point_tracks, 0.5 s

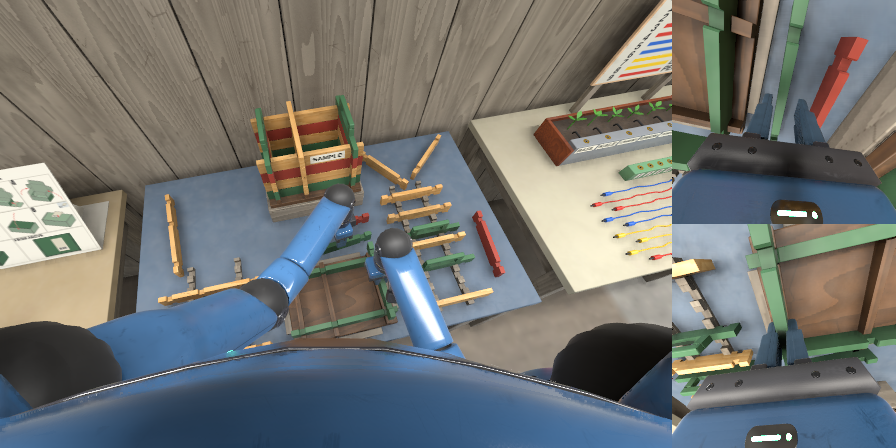R 124 151 851, 0 47 88, -97 20 -10, 14. L 9 44 949, 0 47 88, -33 -83 45, 33. Base. Head 0 62. Camera 927, 0 -47 -88
0: (385.7, 261.6, 0.745)
1: (385.3, 275.7, 0.852)
2: (373.8, 278.3, 0.849)
10: (338.3, 218.2, 0.843)
11: (335.0, 229.9, 0.961)
12: (340.7, 244.3, 0.937)
base: (0.000, 0.000, 0.000)
head: (0.001, 1.082)

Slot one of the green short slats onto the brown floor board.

0: (386.0, 264.4, 0.753)
1: (382.9, 278.6, 0.860)
2: (376.0, 280.1, 0.858)
10: (338.3, 223.6, 0.861)
11: (335.4, 234.2, 0.979)
12: (341.0, 248.4, 0.956)
